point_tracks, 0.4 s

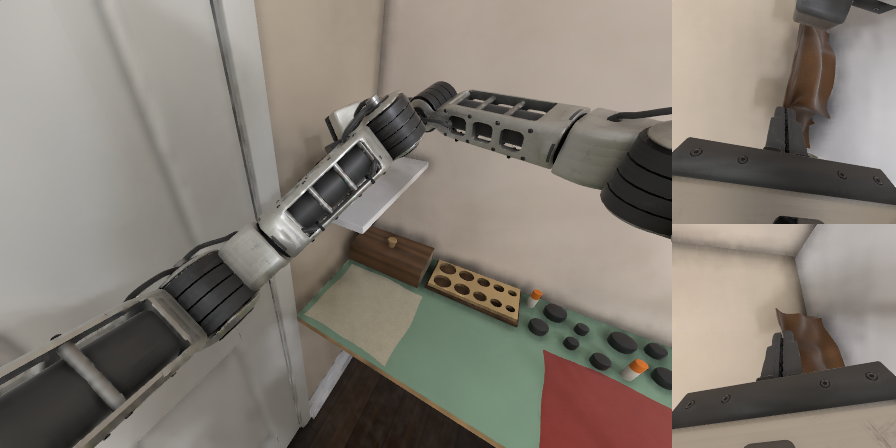R 89 -215 616, -34 -12 93, 41 87 26, 2. L -2 -141 506, -34 -12 93, 41 88 26, 2. Base. Head 0 34. Camera 616, 0 -83 -56
0: (400.9, 120.4, 0.504)
1: (370.3, 128.9, 0.613)
2: (373.8, 137.7, 0.619)
10: (360.2, 140.2, 0.394)
11: (336.4, 156.5, 0.509)
12: (331.9, 146.1, 0.504)
base: (0.000, 0.000, 0.000)
head: (0.001, 0.599)

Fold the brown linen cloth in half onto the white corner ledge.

0: (409.7, 128.9, 0.503)
1: (377.4, 136.7, 0.612)
2: (380.5, 144.7, 0.617)
10: (371.1, 152.1, 0.393)
11: (344.4, 165.3, 0.508)
12: (340.4, 155.8, 0.502)
head: (0.003, 0.598)
